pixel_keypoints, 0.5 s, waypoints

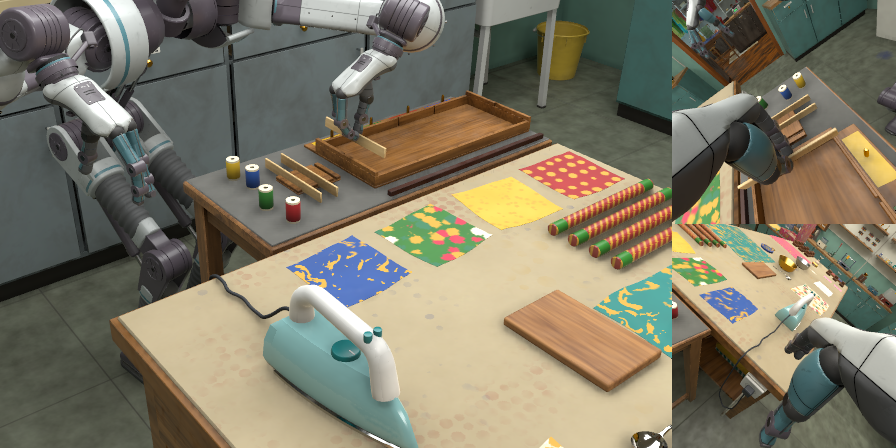R -357 -76 1338, 0 86 51, 80 31 -51, 119, tips 21 -14 152, 30 130 154, 6 130 155. L 37 -202 1748, 2 84 54, 80 -34 50, 0, tips 21 -47 152, 29 -67 154, 6 -67 155. Base. Camera 808, 0 -86 -51

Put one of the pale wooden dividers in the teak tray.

R269325500251411500308447500 L585251555588324555582328556t502479491i500513494m500507496 B500500500
